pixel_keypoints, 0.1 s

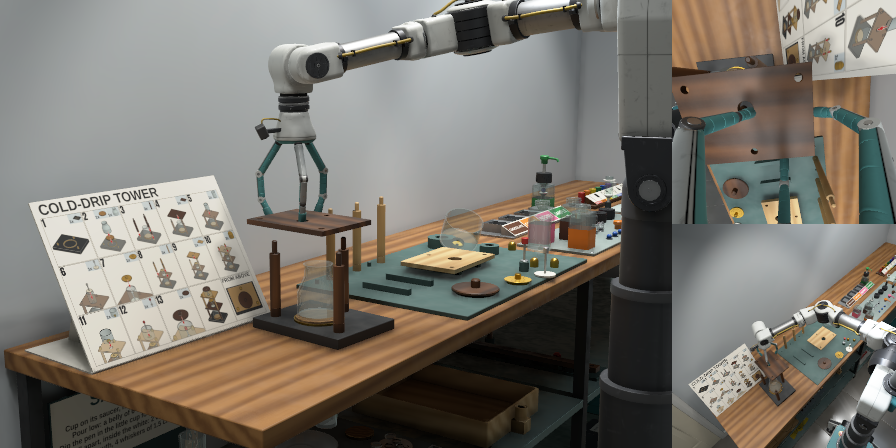R -77 -16 1828, 1 98 19, -24 -18 95, 93, tips 0 -53 199, 46 26 199, -46 27 199. Base. Camera 518, 0 -98 -19

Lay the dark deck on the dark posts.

R460396498466494501456481494t500526497i469477494m531478494 B500500500
